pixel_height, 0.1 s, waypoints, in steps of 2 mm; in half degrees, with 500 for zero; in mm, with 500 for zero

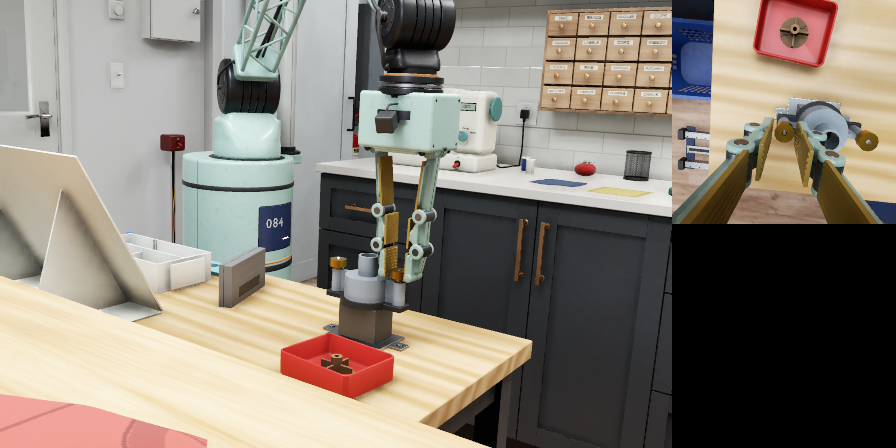R 103 246 994, 0 100 0, -79 0 61, 30. Camera 1196, 1 19 98, 100 -4 0

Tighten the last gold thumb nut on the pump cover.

R399261475500452500470
